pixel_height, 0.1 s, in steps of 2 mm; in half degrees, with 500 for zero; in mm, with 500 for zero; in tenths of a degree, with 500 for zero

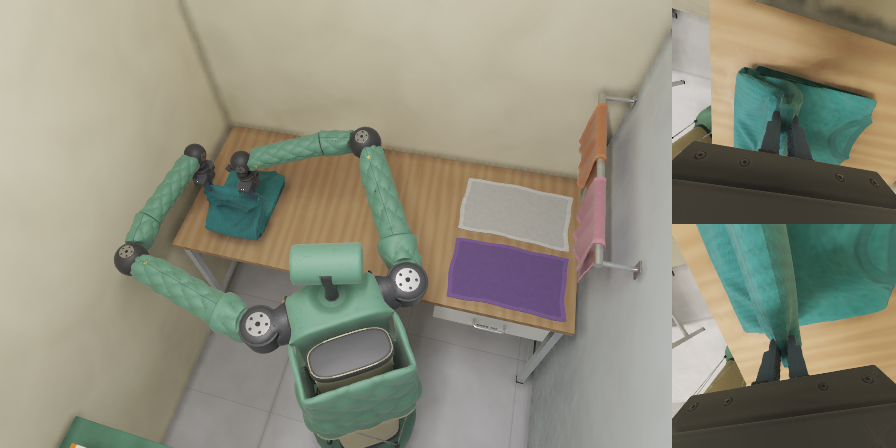R -518 1686 1242, -1 100 -5, 26 5 97, 11. L -712 1685 1295, -1 100 -5, 25 5 97, 11. Base. Camera 2698, -8 84 54, 100 10 0

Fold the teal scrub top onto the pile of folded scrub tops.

R255192498498499501495 L212185498498500501496 B500500500
